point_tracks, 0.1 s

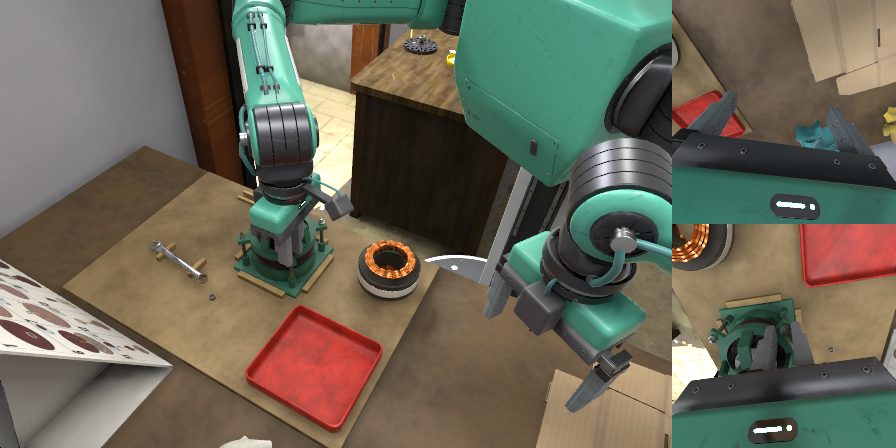R -69 42 711, -2 72 70, -47 61 -64, 18. L 207 132 492, -2 72 70, 46 62 -63, 110. Base. Camera 1446, 2 -72 -69
0: (285.2, 189.9, 0.627)
1: (296.1, 242.5, 0.723)
2: (282.7, 258.9, 0.699)
10: (575.9, 275.4, 0.408)
11: (582.3, 402.6, 0.451)
12: (491.2, 303.6, 0.533)
base: (0.000, 0.000, 0.000)

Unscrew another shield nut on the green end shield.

0: (285.5, 192.8, 0.630)
1: (296.3, 244.8, 0.726)
2: (283.0, 261.2, 0.702)
10: (576.3, 275.2, 0.408)
11: (582.7, 402.5, 0.451)
12: (491.5, 303.6, 0.533)
